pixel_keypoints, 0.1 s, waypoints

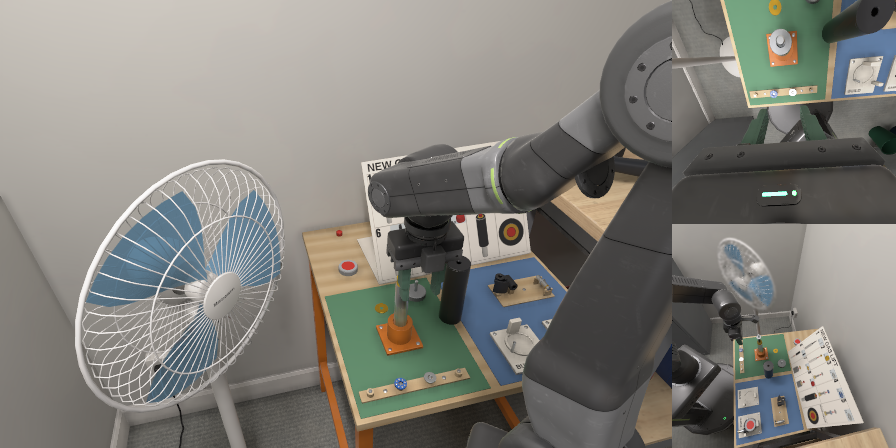R 144 112 765, 3 81 58, 97 -16 16, 46. Base. Camera 765, -3 -81 -58

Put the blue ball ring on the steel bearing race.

R577590537555670533590659533
